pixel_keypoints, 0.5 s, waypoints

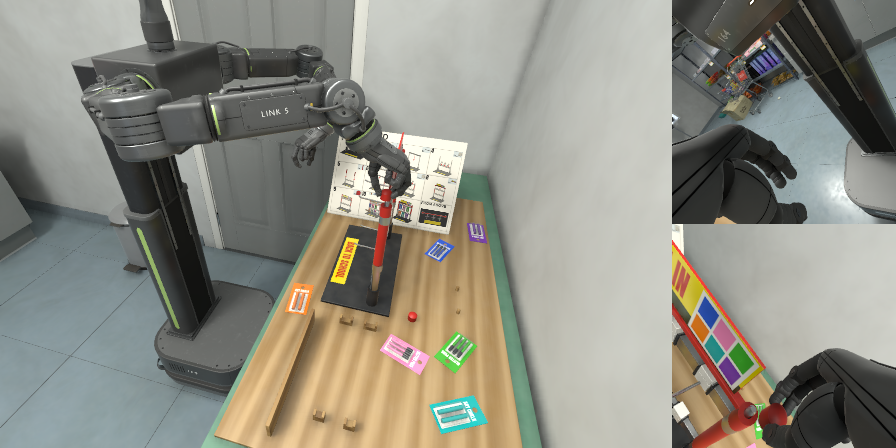R 99 -64 657, -2 80 60, 100 0 3, 14, tips 12 25 104, 20 52 105, 5 52 105, -9 35 47, -18 35 43. L -101 -193 1065, -11 82 56, 86 -20 46, 21, tips 12 -23 105, 20 -57 106, 5 -57 105, -8 -34 55, -18 -33 50. Base. Camera 706, 4 -80 -60

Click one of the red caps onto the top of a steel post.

R559363529547450526557450527t503520493i498490496m500490496r500501499l500500500 L470352500472407498462409502t500500500i500500500m500501500r500500500l500500500 B500500500
